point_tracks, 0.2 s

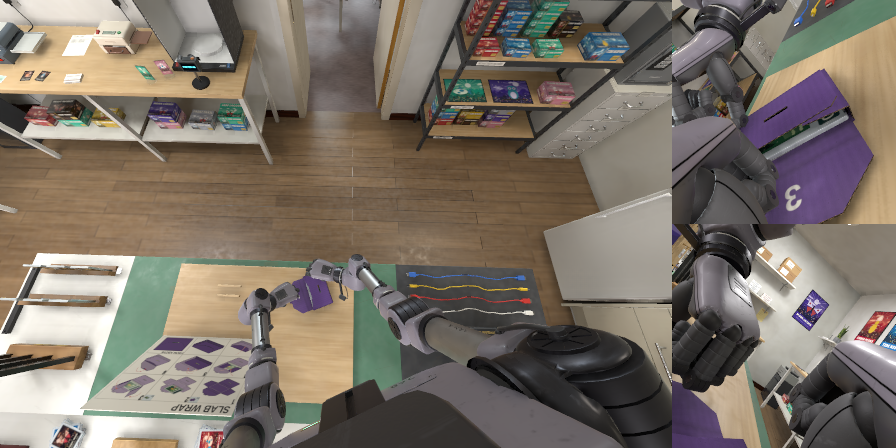R -117 209 957, -57 13 81, -78 -38 -49, 6, tips 15 20 108, 22 42 64, 5 40 64, -11 38 59, -27 36 54. L -182 312 961, 6 29 95, -85 52 -11, 10, tips 16 -17 108, 22 -41 64, 5 -44 75, -11 -40 66, -27 -38 60. Base. Camera 1026, 0 -33 -94
0: (322.4, 273.2, 0.860)
1: (310.2, 272.7, 0.964)
2: (305.1, 271.1, 0.951)
3: (0.015, 0.020, 0.108)
4: (0.022, 0.042, 0.064)
5: (0.005, 0.040, 0.064)
6: (-0.011, 0.038, 0.059)
7: (-0.027, 0.036, 0.054)
10: (284.9, 296.4, 0.847)
11: (289.5, 297.8, 0.960)
12: (295.6, 293.8, 0.963)
13: (0.016, -0.017, 0.108)
14: (0.022, -0.041, 0.064)
15: (0.005, -0.044, 0.075)
16: (-0.011, -0.040, 0.066)
17: (-0.027, -0.038, 0.060)
base: (0.000, 0.000, 0.000)

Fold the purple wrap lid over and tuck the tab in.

0: (323.0, 274.0, 0.861)
1: (310.5, 273.4, 0.964)
2: (305.1, 271.7, 0.950)
3: (0.015, 0.018, 0.108)
5: (0.005, 0.040, 0.063)
6: (-0.011, 0.037, 0.059)
7: (-0.027, 0.036, 0.055)
10: (287.5, 295.7, 0.848)
11: (291.7, 297.1, 0.961)
12: (297.7, 293.3, 0.964)
13: (0.016, -0.018, 0.108)
15: (0.005, -0.043, 0.074)
16: (-0.011, -0.039, 0.066)
